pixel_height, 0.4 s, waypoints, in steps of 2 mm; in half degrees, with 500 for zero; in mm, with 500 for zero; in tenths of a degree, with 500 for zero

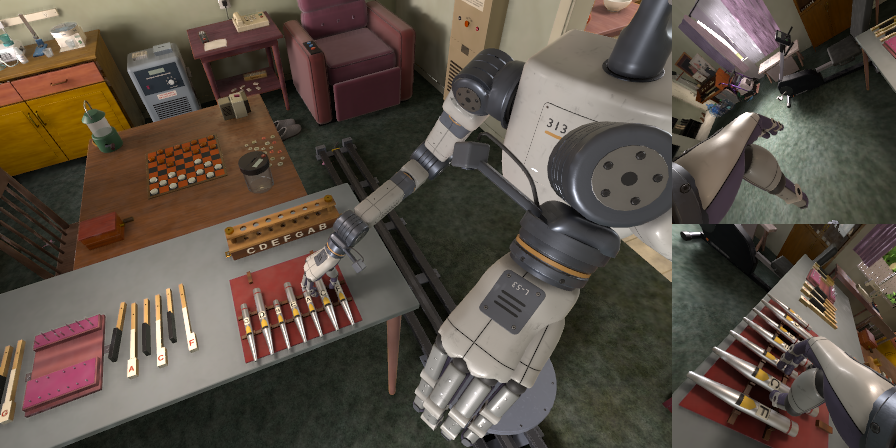R -128 946 616, 0 100 0, -94 0 -33, 33, tips 15 23 124, 24 71 125, 6 71 125, -10 40 66, -21 39 60. L 91 400 161, 0 100 0, 74 0 67, 96, tips 15 12 123, 21 -106 124, 4 -106 125, -13 -107 122, -28 -104 102. Base. Camera 1816, -7 74 67, 100 10 0

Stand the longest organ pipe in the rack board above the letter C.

R323293419500500501499t500500501i500500500m500500500r500500500l501500500 L463363708
